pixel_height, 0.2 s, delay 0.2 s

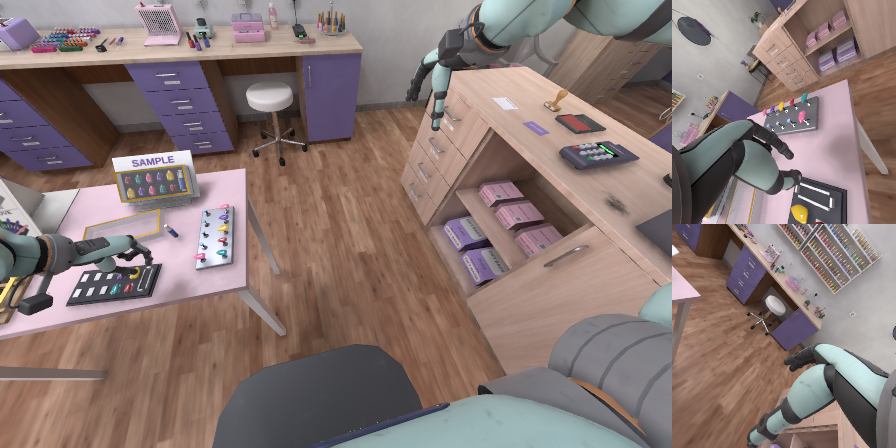R 163 206 397, 0 100 0, -23 0 97, 81, tips 13 -10 103, 18 89 104, 3 90 105. L -398 453 197, -2 100 -1, -55 -2 -83, 7, tips 13 -25 104, 17 -53 105, 6 -37 57. Base. Camera 528, 3 82 57, 100 -4 0

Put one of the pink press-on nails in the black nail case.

R422108323 L177252074501434499501t500501500i500500500m500500501 B500500500
